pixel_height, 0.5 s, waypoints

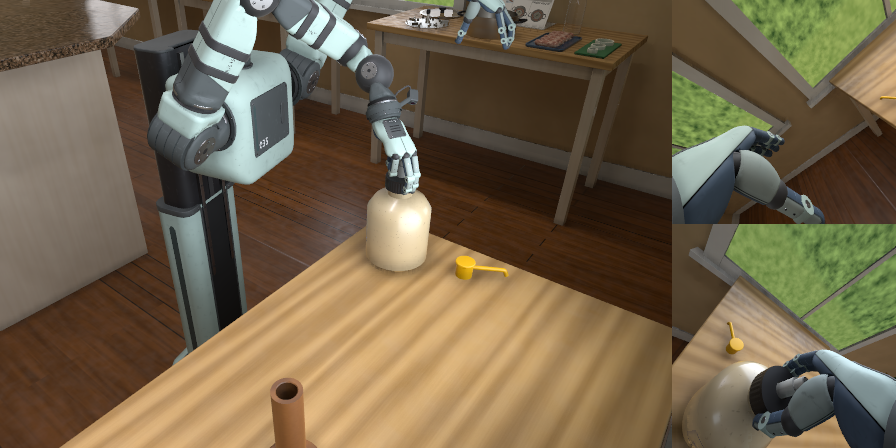R 120 468 888, 1 100 0, 38 0 -93, 53, tips 14 6 105, 20 72 105, 5 71 105, -8 36 47. L 306 275 1143, 0 100 0, -90 0 43, 81, tips 13 10 103, 18 -89 104, 3 -89 105, -11 -90 102. Base. Camera 641, 0 54 84, 100 0 0

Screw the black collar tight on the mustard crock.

R399181170500477501510t499494500i500507500m500507500r500500501 L482041366 B500500500
